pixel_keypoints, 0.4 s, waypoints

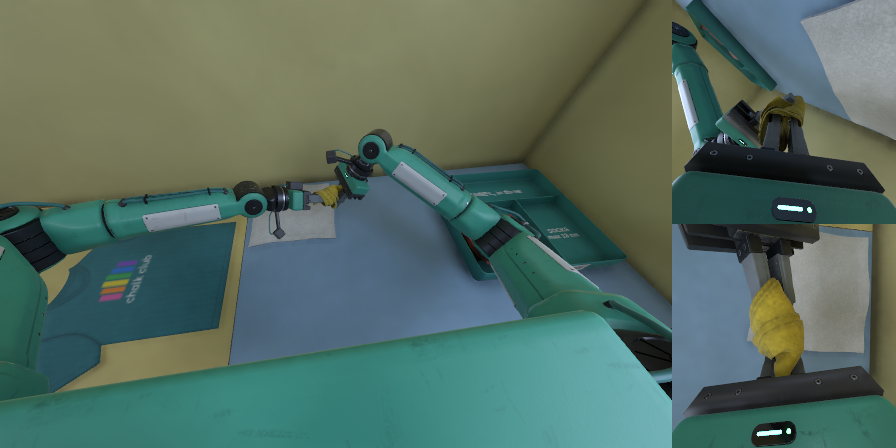R -4 -67 681, -48 59 65, -36 -81 46, 10. L -32 -76 649, 84 -8 53, -54 -22 81, 11. Base. Head -8 52. Camera 586, 0 -61 -79

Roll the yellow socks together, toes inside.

R519423500500469503497462497 L446461494483458493488462494 B500500500
